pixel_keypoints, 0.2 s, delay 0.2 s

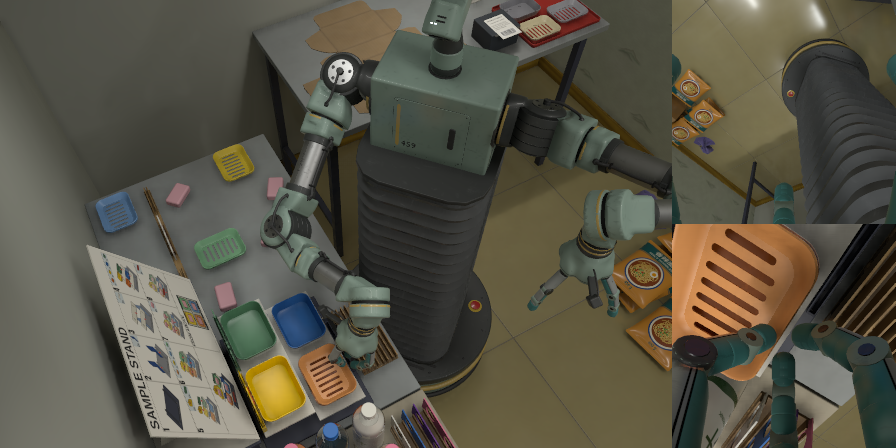R 28 307 1398, -16 64 75, 88 -25 40, 14, tips 0 -15 146, 13 7 147, -13 7 146. L 443 121 1169, 5 57 82, -92 35 -20, 142, tips 0 82 147, 71 -41 147, -71 -41 147. Base. Camera 1419, -4 -58 -82

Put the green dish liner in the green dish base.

R522654490507698491518691489t500500500i500500500m501500500 L750544500695618500767571500 B500500500
